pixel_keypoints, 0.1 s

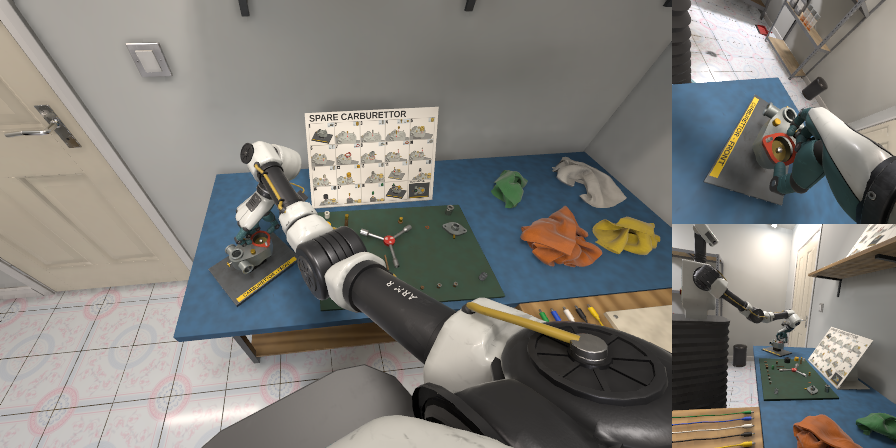R -204 40 755, -3 65 76, -79 46 -42, 29, tips 15 17 107, 16 77 108, 6 45 64, -10 42 57, -22 41 52. Base. Head -26 49. Camera 694, 1 -65 -76

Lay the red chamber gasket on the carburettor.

R415474499431515497417526502t500501500i500499500m500500500r500500500l501499500 B500500500 E501500
